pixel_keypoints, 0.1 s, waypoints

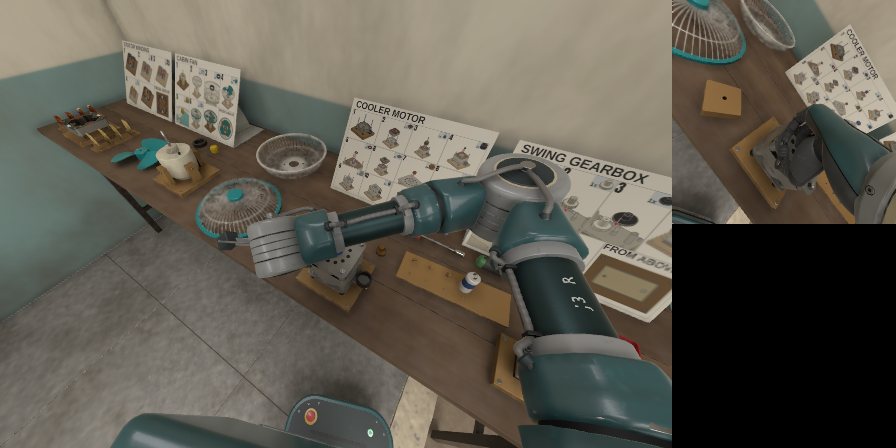R -53 72 531, 11 63 77, 17 -77 61, 0, tips 17 37 105, 19 56 108, 7 45 62, -10 42 56, -22 42 51. Base. Camera 566, 0 -65 -76

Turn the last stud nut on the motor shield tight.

R463496499473551501478540498t502512493i502487492m500500500r500499501l501499500 B500500500
